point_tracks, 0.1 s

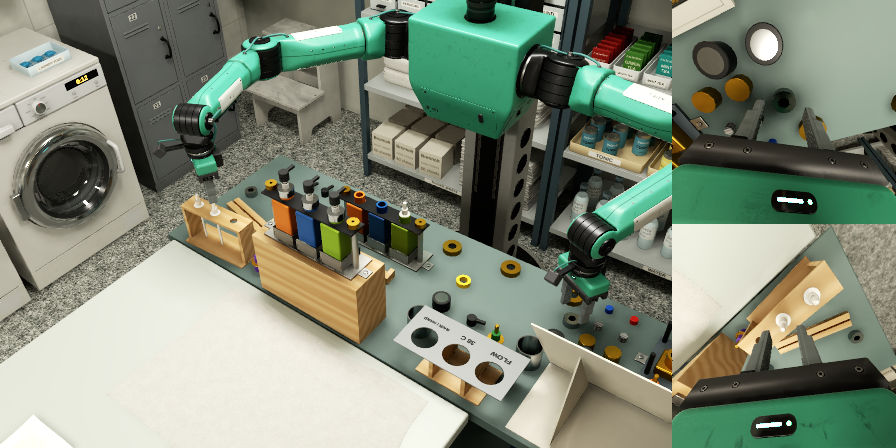R -306 -75 1644, 7 76 64, -36 -58 73, 34. L 514 181 1450, 7 76 65, -35 -59 73, 52. Base. Camera 1162, -7 -76 -65
0: (199.9, 151.5, 1.567)
1: (211.9, 198.6, 1.624)
2: (207.1, 186.4, 1.663)
10: (583.4, 266.9, 1.372)
11: (563.7, 295.8, 1.476)
12: (584.1, 318.6, 1.424)
base: (0.000, 0.000, 0.000)

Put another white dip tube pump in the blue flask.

0: (200.6, 153.7, 1.570)
1: (212.5, 200.7, 1.627)
2: (207.7, 188.5, 1.666)
10: (583.3, 267.0, 1.372)
11: (563.7, 295.9, 1.476)
12: (584.1, 318.7, 1.424)
